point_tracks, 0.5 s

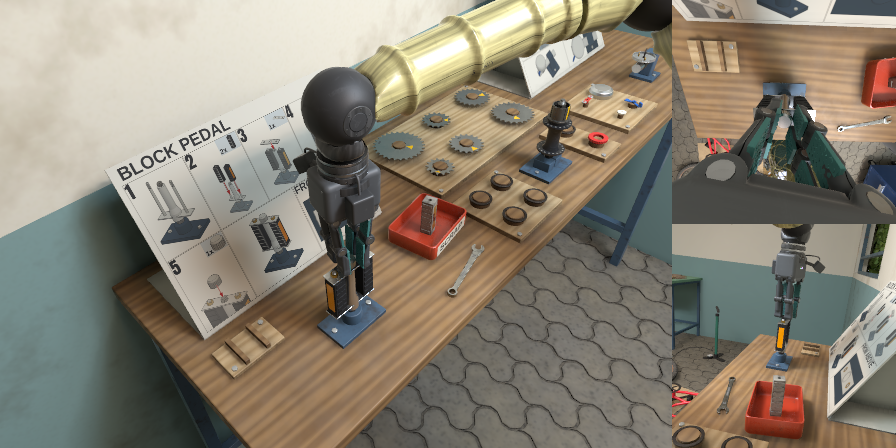R 17 40 725, 6 75 66, 87 -36 33, 18. Camera 667, -6 -75 -66
0: (343.0, 184.2, 0.645)
1: (335.4, 256.2, 0.719)
2: (358.2, 246.3, 0.731)

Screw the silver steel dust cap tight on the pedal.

0: (343.2, 185.1, 0.646)
1: (337.5, 248.6, 0.731)
2: (357.2, 255.4, 0.719)
